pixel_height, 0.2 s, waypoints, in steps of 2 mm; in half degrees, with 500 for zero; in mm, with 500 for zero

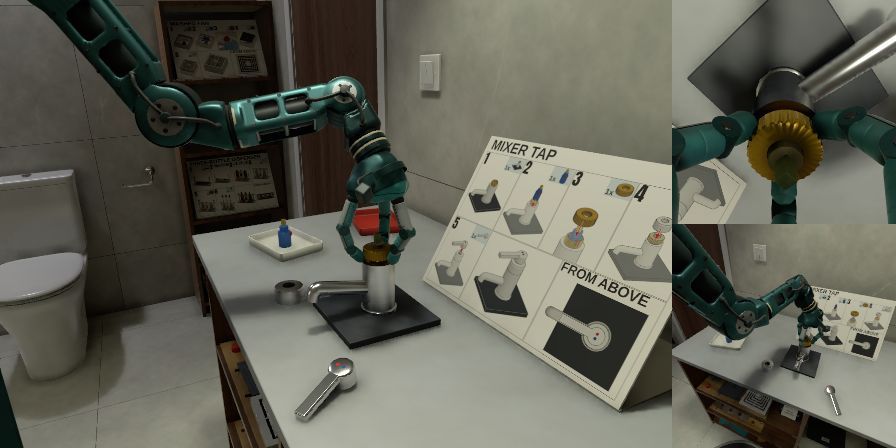R 56 294 753, -1 100 0, -69 -1 73, 41, tips 0 -29 152, 26 15 152, -23 13 151. Camera 1229, -1 31 95, 100 4 0

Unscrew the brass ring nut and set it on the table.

R377250467500445499485t500511496i485491494m513493495
